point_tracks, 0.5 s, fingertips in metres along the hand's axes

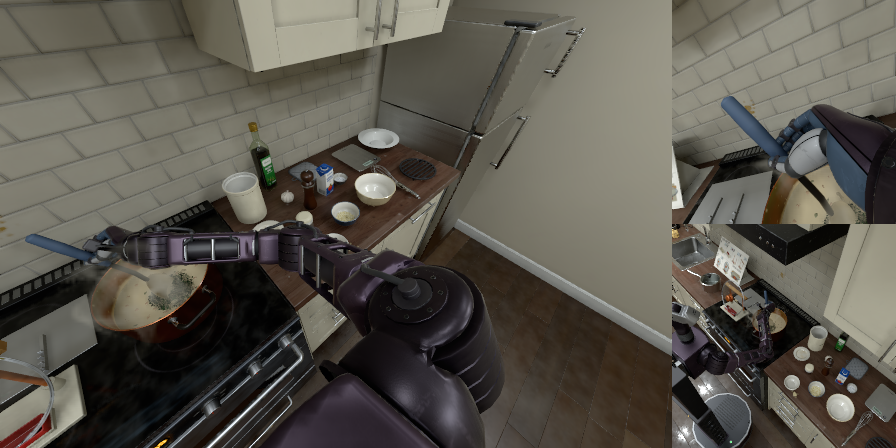R -526 68 482, -84 54 8, -42 -73 55, 13, tips 13 25 105, 18 51 105, 4 49 105, -10 47 102, -23 47 91. Base. Camera 651, 0 -67 -74
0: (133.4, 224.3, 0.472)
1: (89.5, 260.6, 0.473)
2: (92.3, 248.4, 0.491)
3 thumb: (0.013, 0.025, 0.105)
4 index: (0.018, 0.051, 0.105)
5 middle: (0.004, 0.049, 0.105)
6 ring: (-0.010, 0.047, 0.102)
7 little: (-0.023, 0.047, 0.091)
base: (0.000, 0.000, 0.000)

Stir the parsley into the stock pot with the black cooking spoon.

0: (133.4, 224.3, 0.472)
1: (90.0, 258.2, 0.477)
2: (91.7, 250.7, 0.488)
3 thumb: (0.014, 0.047, 0.097)
4 index: (0.017, 0.040, 0.102)
5 middle: (0.004, 0.040, 0.101)
6 ring: (-0.010, 0.045, 0.101)
